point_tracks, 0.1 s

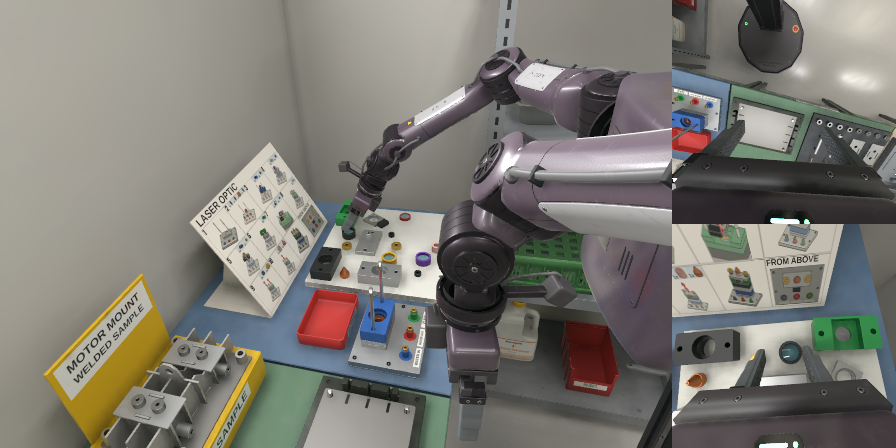R 37 -9 1300, -39 67 63, 29 -56 78, 53. L 151 191 552, 9 83 55, -12 56 -82, 110. Base. Camera 782, -9 -82 -56
0: (366.9, 189.3, 1.225)
1: (344.7, 227.2, 1.272)
2: (351.6, 213.0, 1.329)
10: (468.4, 310.2, 0.485)
11: (467.9, 433.8, 0.499)
12: (456.8, 340.9, 0.605)
base: (0.000, 0.000, 0.000)

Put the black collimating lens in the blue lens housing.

0: (364.9, 187.8, 1.234)
1: (342.9, 225.3, 1.282)
2: (349.9, 211.2, 1.338)
10: (468.7, 310.5, 0.485)
11: (468.1, 434.0, 0.499)
12: (457.0, 340.9, 0.605)
